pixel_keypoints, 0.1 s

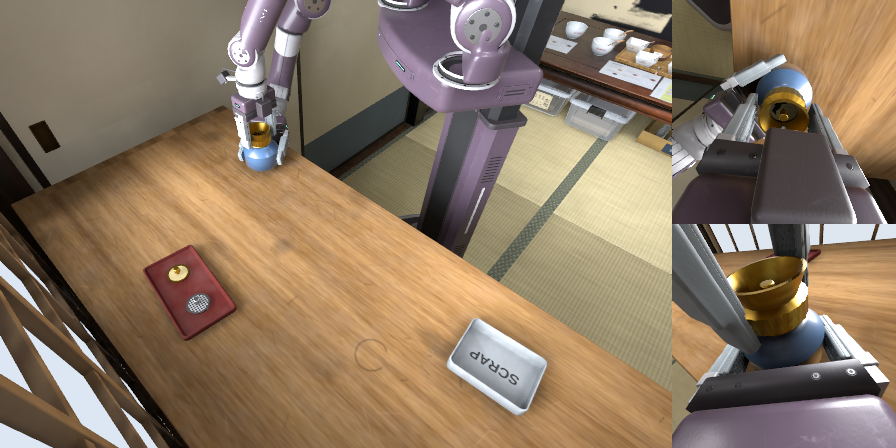R -198 -178 1043, -14 89 -43, -99 -11 9, 93. L -195 -224 1005, -3 67 75, -67 54 -51, 72. Camera 694, 2 -66 -75

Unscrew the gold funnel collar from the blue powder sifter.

R434345500443401500406395499 L417303500405372512440362489
